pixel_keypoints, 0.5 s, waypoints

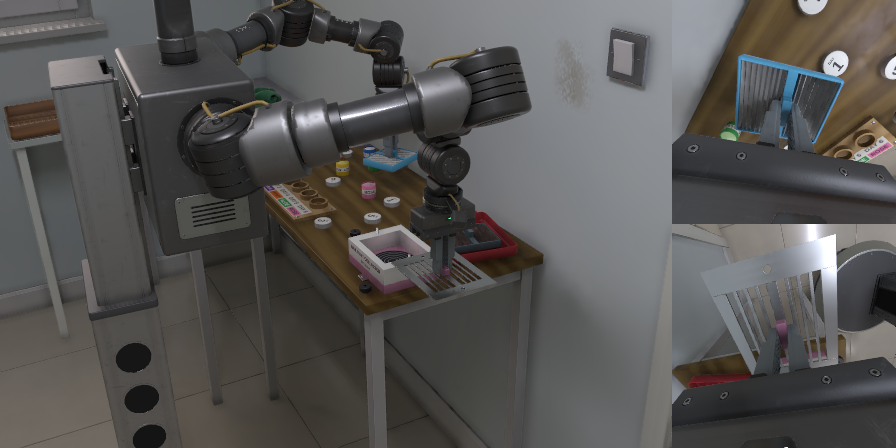R 197 76 1457, 5 90 43, -91 22 -36, 11. L 141 -187 2005, 6 90 43, -65 36 -67, 10. Base. Camera 1592, -5 -90 -43

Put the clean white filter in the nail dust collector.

R605472500610557499598562501 L553361401554436403555431404 B500500500
